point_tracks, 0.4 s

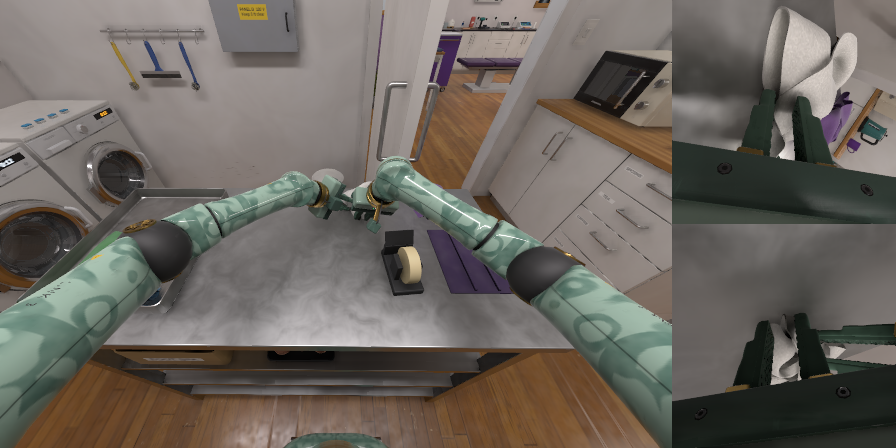R 76 -24 655, -22 34 91, -97 -11 -20, 20. L 34 -63 691, 62 10 78, 48 -83 -28, 18. Base. Head 0 45. Camera 477, 0 -71 -71
0: (377.2, 196.4, 0.545)
1: (367.6, 215.5, 0.659)
2: (354.4, 213.9, 0.651)
10: (319.7, 195.1, 0.598)
11: (349.0, 197.4, 0.685)
12: (343.0, 207.8, 0.696)
base: (0.000, 0.000, 0.000)
head: (0.000, 0.786)

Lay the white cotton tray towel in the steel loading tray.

0: (377.3, 196.4, 0.544)
1: (364.4, 215.2, 0.656)
2: (357.8, 214.4, 0.652)
10: (319.5, 194.9, 0.598)
11: (347.6, 199.4, 0.688)
12: (344.1, 205.6, 0.694)
head: (-0.001, 0.786)
